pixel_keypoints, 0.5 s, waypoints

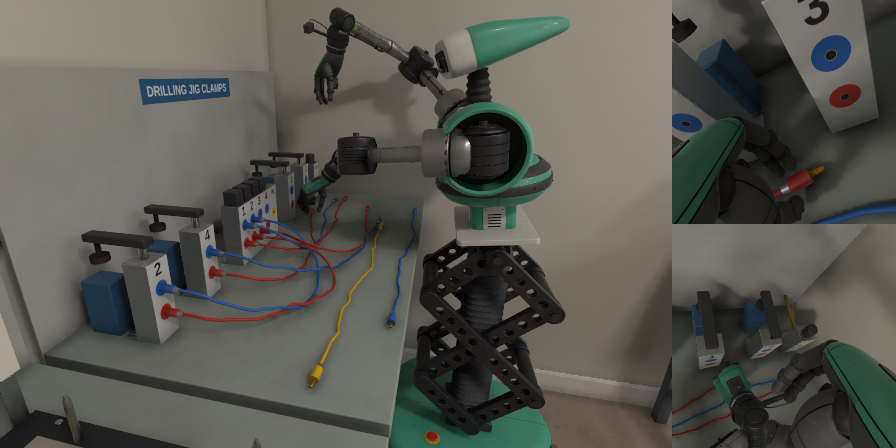R -29 -390 1217, 10 99 9, -50 -3 87, 25, tips 15 27 124, 24 67 125, 6 67 125, -10 40 66, -21 39 59. L -82 -55 1392, -1 88 48, 100 3 -2, 24, tips 15 -27 124, 24 -66 125, 6 -67 125, -10 -40 66, -22 -39 60. Base. Camera 1310, 0 -94 -35

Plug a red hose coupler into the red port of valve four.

R486253499492310503487314496t500500500i500500500m500500500r500500500l500500499 L476433503482481503470480503t500500500i500499500m500500500r500500500l500500500 B500500500
